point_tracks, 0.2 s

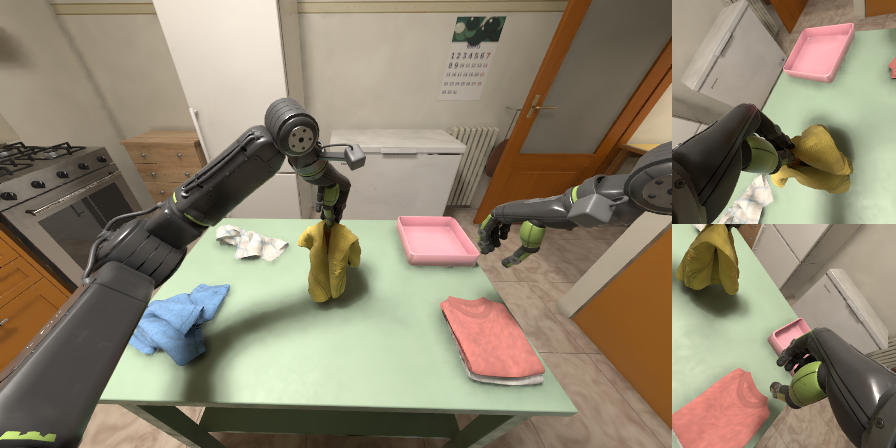R 304 56 421, 0 81 59, -42 -53 73, 24, tips 15 27 124, 21 66 126, 4 67 126, -13 67 121, -28 69 109. L -6 -9 498, -7 86 51, -56 39 -73, 0, tips 14 -39 125, 21 -51 126, 5 -50 125, -13 -48 122, -28 -49 109. Base. Camera 1306, 0 -81 -58
0: (528.9, 196.8, 0.350)
1: (508.2, 260.5, 0.404)
2: (485.9, 245.7, 0.437)
3: (0.015, 0.027, 0.124)
4: (0.021, 0.066, 0.126)
5: (0.004, 0.067, 0.126)
6: (-0.013, 0.067, 0.121)
7: (-0.028, 0.069, 0.109)
10: (335.7, 165.6, 0.437)
11: (329.5, 220.7, 0.491)
12: (334.7, 217.3, 0.505)
13: (0.014, -0.039, 0.125)
14: (0.021, -0.051, 0.126)
15: (0.005, -0.050, 0.125)
16: (-0.013, -0.048, 0.122)
17: (-0.028, -0.049, 0.109)
base: (0.000, 0.000, 0.000)

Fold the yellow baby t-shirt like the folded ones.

0: (529.0, 196.8, 0.350)
1: (508.4, 260.6, 0.404)
2: (485.8, 245.6, 0.437)
3: (0.015, 0.027, 0.125)
4: (0.022, 0.066, 0.125)
5: (0.004, 0.067, 0.125)
10: (338.3, 164.5, 0.438)
11: (329.0, 219.1, 0.492)
12: (335.0, 216.4, 0.506)
13: (0.021, -0.081, 0.100)
14: (0.018, -0.025, 0.113)
15: (0.005, -0.040, 0.120)
16: (-0.013, -0.047, 0.122)
17: (-0.027, -0.049, 0.109)
